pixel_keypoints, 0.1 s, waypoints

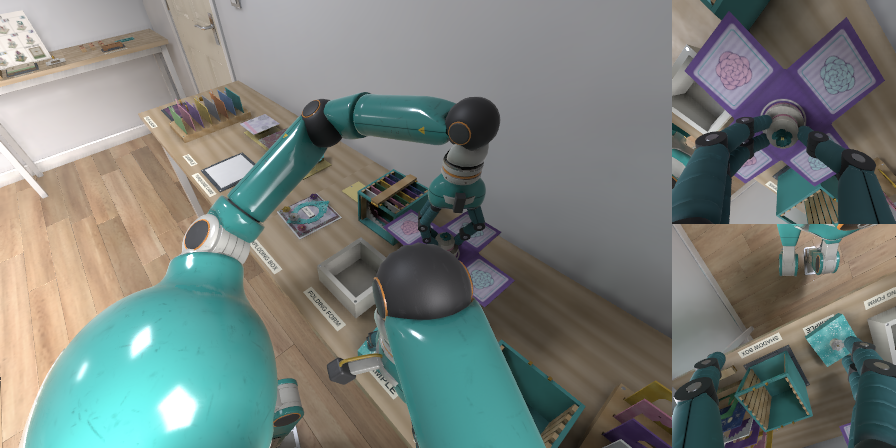R 82 217 421, 7 71 70, -25 -67 70, 126, tips 0 -75 146, 12 74 147, -12 74 147. L 210 25 630, 8 71 70, 98 5 -17, 27, tips 0 23 146, 12 -21 147, -12 -22 146. Base. Camera 655, -7 -71 -70

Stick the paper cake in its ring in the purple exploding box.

R571691501588850500543673501 L574439525577512524561510519t500490497i500507498m500510497 B500499500
